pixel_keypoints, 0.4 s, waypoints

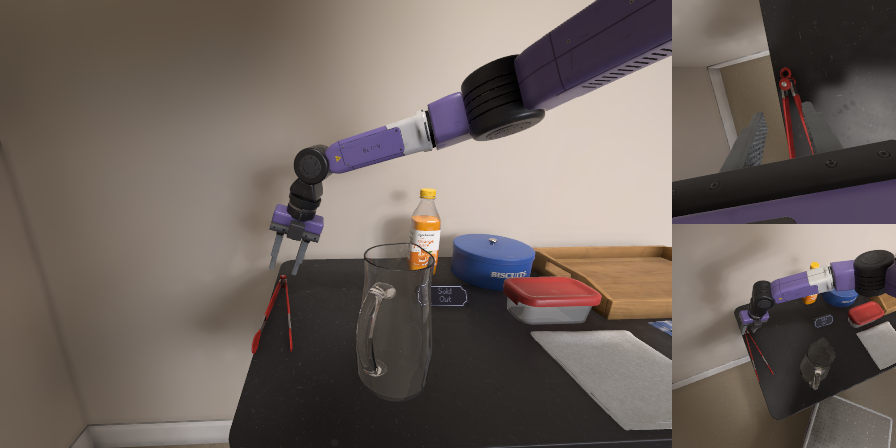R -125 100 730, -32 86 41, 95 27 16, 43. Camera 381, 0 -96 -29

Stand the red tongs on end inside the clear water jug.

R460524531435578529459588529
